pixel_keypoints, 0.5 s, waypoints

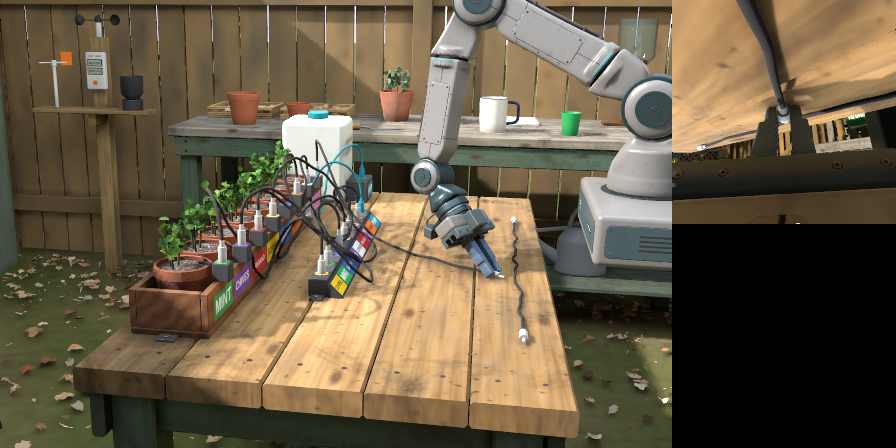R 299 88 1548, 47 82 -33, 75 -16 65, 12. Base. Camera 487, 1 -97 -25

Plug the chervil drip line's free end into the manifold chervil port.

R617443494643523502649520498 B500500500
